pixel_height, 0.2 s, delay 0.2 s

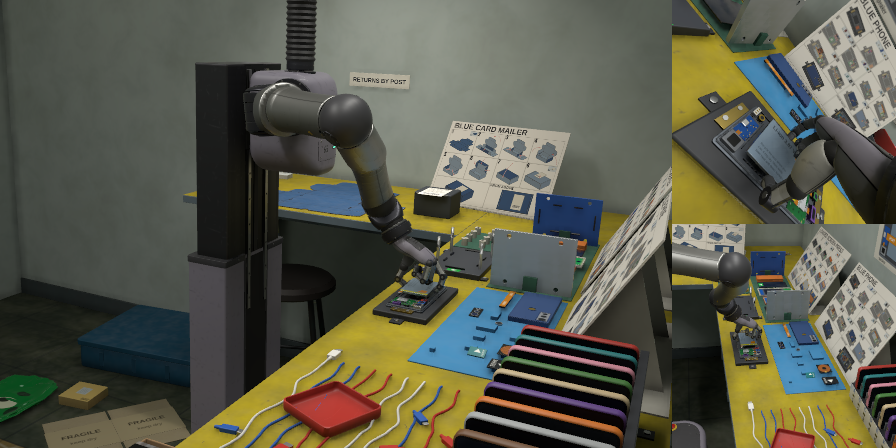R 191 488 1426, 0 100 0, 90 0 -43, 36, tips 12 6 95, 12 72 96, 5 37 53, -9 37 47. Base. Camera 515, 1 24 97, 100 -4 0

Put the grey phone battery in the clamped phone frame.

R420289026495499502485t500506500i501495500m500500500r500500500
